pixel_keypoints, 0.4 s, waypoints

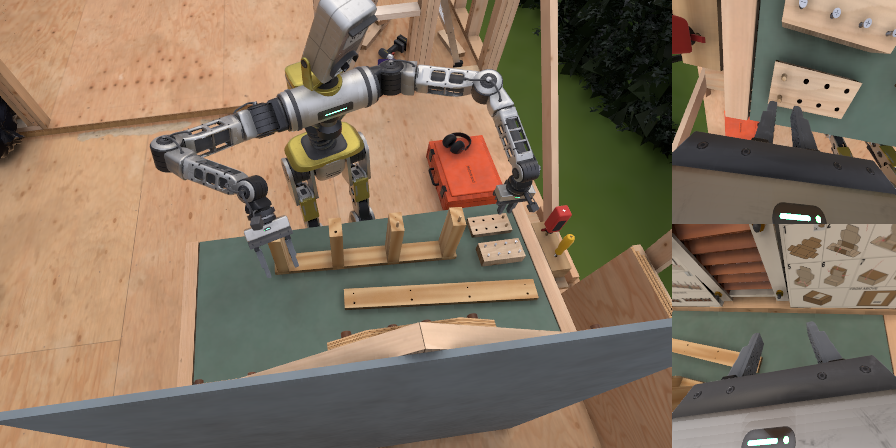R -136 109 1083, 33 93 14, -92 35 -18, 62. L 565 -47 1444, 4 52 85, -99 13 -4, 21. Base. Camera 1317, -4 -52 -85

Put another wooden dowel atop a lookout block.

R428497500 L680447503662480503674477503 B500500500
